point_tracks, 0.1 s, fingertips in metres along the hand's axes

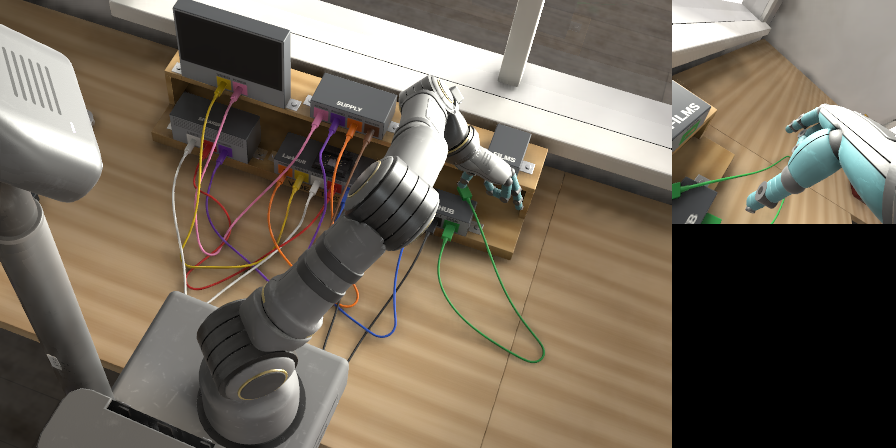R 244 -47 1484, 8 51 85, 88 37 -31, 58, tips 12 -9 104, 13 87 104, 5 37 63. Base. Camera 2160, 4 -56 -83
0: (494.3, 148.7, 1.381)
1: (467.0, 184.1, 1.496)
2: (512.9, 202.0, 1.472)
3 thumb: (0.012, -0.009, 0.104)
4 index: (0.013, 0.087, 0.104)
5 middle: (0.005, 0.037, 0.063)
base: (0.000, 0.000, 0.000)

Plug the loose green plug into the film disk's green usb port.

0: (497.7, 152.4, 1.390)
1: (473.3, 190.3, 1.500)
2: (507.9, 200.3, 1.487)
3 thumb: (0.013, 0.006, 0.104)
4 index: (0.013, 0.072, 0.105)
5 middle: (0.005, 0.036, 0.063)
